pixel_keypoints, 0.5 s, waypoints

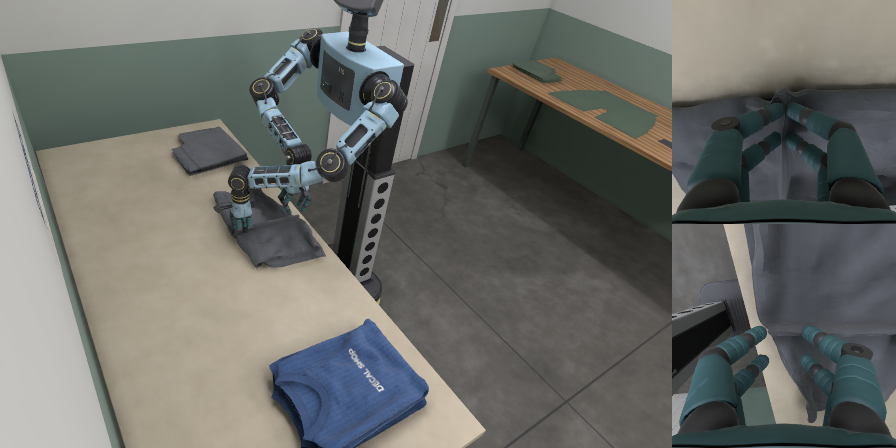R -152 -63 1712, -12 76 64, -88 21 -42, 36, tips 18 -26 132, 19 26 132, -19 26 131, -19 -26 131. L -337 19 1663, -12 76 64, -45 -61 65, 0, tips 18 9 128, 19 -7 127, -19 -9 128, -19 8 128. Base. Camera 1148, 12 -76 -64

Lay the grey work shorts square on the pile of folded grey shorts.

R461437505467475506451479503t500494500i500506500m500506500r500494500 L404467500404504500406509500t500474483i500535472m500537471r500463470 B499500500
